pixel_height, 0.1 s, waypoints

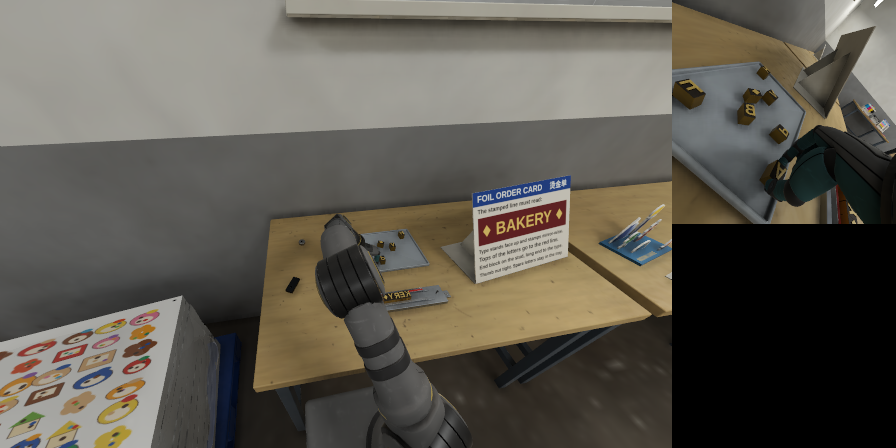R 110 598 513, 0 100 0, 99 0 11, 10, tips 13 24 104, 13 55 105, 5 36 59. Base. Camera 626, 0 63 78, 100 0 0

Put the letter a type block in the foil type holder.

R367261039500500501490t501512497i502487497m500500499
